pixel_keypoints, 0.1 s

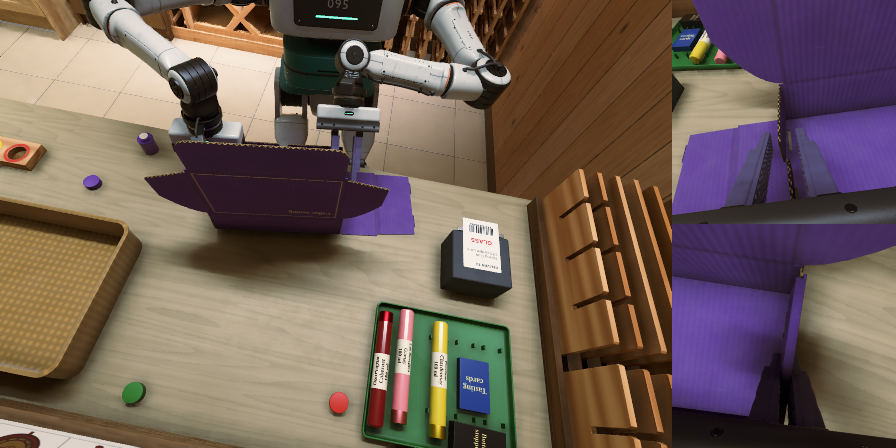R -259 -84 788, -8 60 80, -100 -5 -7, 9. L 16 -82 763, -6 97 24, -100 -4 -7, 30. Base. Camera 1555, 8 -47 -88

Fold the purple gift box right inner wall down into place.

R373383501389445501379444502 L513328438502416465511417462 B500500500
